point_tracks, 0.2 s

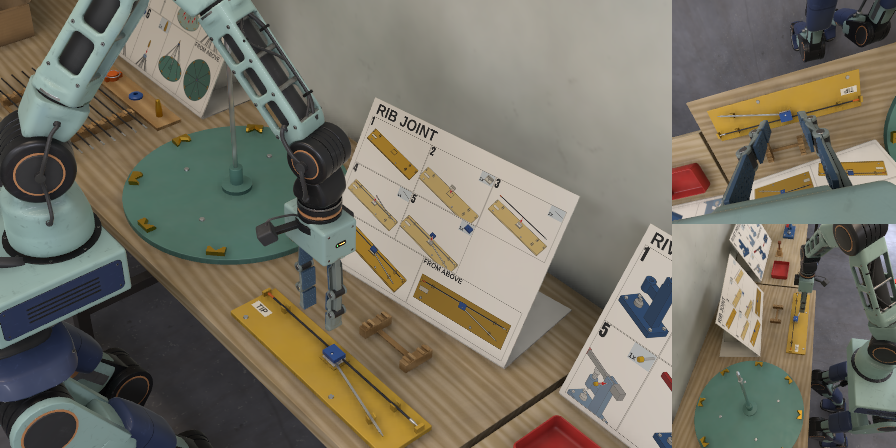R -23 124 1590, 0 78 62, -62 -49 61, 50. Base. Camera 1217, 0 -79 -62
0: (319.1, 243.5, 1.515)
1: (333.9, 317.1, 1.569)
2: (305.6, 292.4, 1.611)
base: (0.000, 0.000, 0.000)

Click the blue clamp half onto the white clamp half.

0: (319.5, 242.8, 1.514)
1: (334.2, 316.5, 1.568)
2: (305.9, 291.8, 1.610)
